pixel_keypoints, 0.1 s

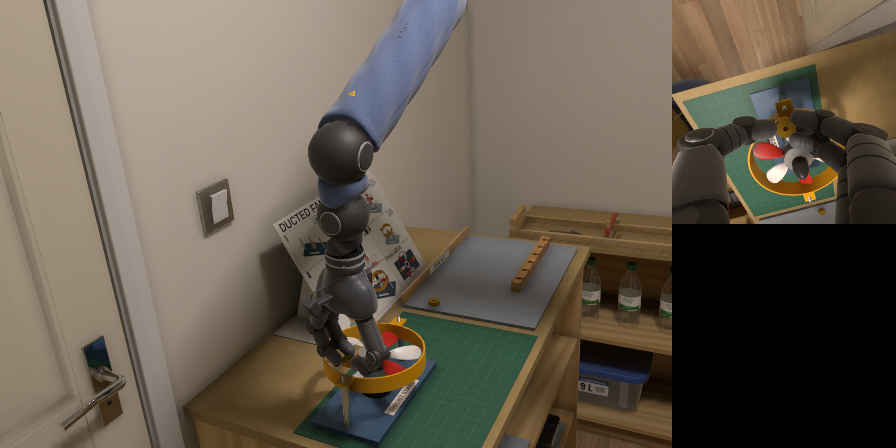R 22 227 1043, 5 91 41, -66 -28 70, 14, tips 0 -19 158, 15 17 160, -15 17 160. Base. Camera 705, -10 -93 -35

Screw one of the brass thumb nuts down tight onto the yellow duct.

R507617494513716500504707491t500504498i500495498m500492496 B500500500
